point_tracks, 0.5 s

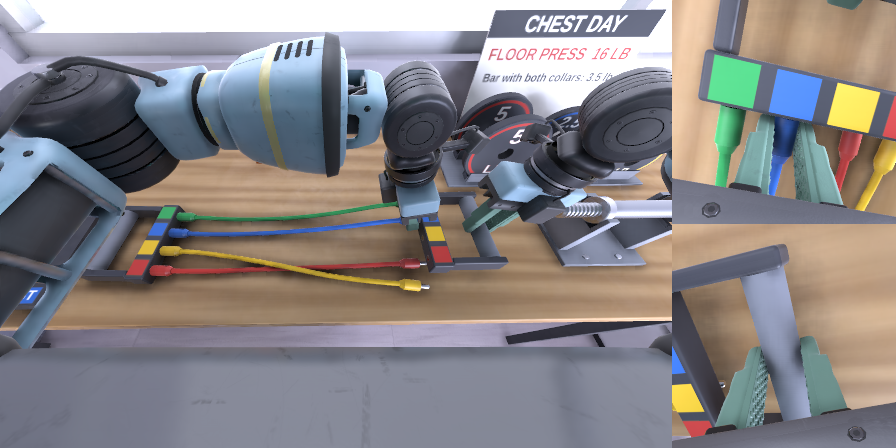R 253 2 395, -19 53 83, 98 9 17, 26. L 135 -10 404, 26 52 82, 2 84 -54, 16. Base. Head 0 57. Camera 389, 0 -54 -84
0: (544.1, 176.8, 0.295)
1: (466.9, 223.2, 0.391)
2: (489.6, 225.5, 0.399)
10: (410.8, 170.3, 0.306)
11: (411.9, 226.0, 0.394)
12: (407.9, 209.4, 0.413)
base: (0.000, 0.000, 0.000)
head: (-0.001, 1.000)

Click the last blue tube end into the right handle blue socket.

0: (542.8, 177.1, 0.295)
1: (470.7, 223.4, 0.393)
2: (480.9, 224.6, 0.397)
10: (413.7, 171.0, 0.306)
11: (414.4, 222.8, 0.397)
12: (412.2, 213.5, 0.408)
head: (-0.003, 0.999)
